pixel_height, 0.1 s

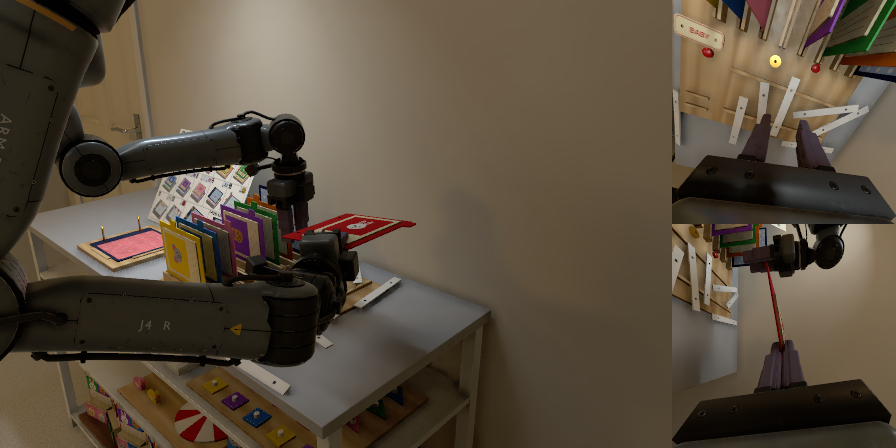R 0 313 780, 22 2 98, -10 -99 5, 5. L -92 400 1058, 4 100 3, 57 -5 82, 37. Base. Camera 555, 0 34 94, 100 1 0

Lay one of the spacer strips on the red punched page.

R338244240500504504495 L303247123498512502500
